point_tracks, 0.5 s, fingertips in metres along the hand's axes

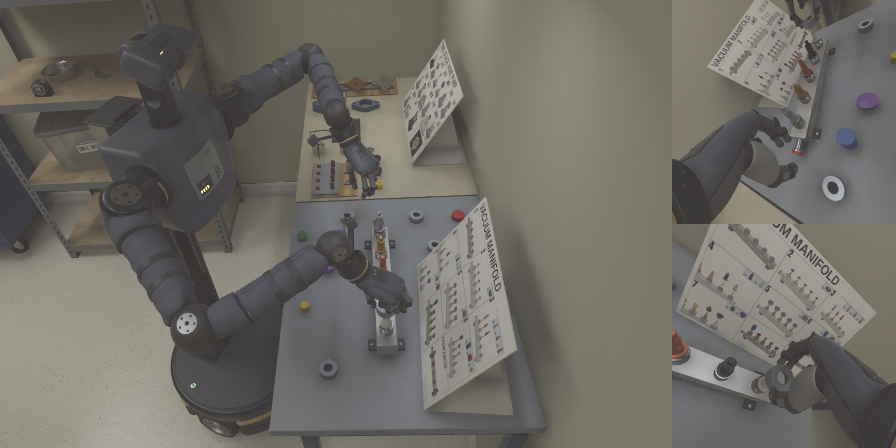R 114 184 1109, 7 71 70, 98 6 -16, 38, tips 16 19 124, 24 71 125, 6 72 125, -10 42 56, -22 42 51. L 70 -99 1403, 7 72 69, -64 -50 58, 32, tips 15 -23 124, 24 -70 126, 7 -70 125, -10 -40 66, -22 -39 60. Base. Camera 1062, -7 -72 -69
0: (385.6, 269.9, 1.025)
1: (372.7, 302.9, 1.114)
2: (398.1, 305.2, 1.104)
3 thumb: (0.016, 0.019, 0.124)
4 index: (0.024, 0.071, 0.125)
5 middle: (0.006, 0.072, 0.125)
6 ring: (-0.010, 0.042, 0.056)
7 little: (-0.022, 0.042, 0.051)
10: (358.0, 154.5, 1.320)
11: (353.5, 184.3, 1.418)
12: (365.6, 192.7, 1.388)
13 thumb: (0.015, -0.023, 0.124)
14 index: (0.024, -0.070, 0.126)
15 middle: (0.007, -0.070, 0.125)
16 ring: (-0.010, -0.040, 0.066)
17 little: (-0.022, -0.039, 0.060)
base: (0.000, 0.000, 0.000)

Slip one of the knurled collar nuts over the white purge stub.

0: (385.7, 275.2, 1.040)
1: (376.3, 308.6, 1.125)
2: (395.0, 310.2, 1.118)
3 thumb: (0.017, 0.037, 0.120)
4 index: (0.023, 0.063, 0.123)
5 middle: (0.006, 0.063, 0.123)
6 ring: (-0.011, 0.042, 0.056)
10: (358.1, 154.3, 1.320)
11: (353.5, 184.2, 1.419)
12: (365.6, 192.6, 1.388)
17 little: (-0.021, -0.039, 0.059)
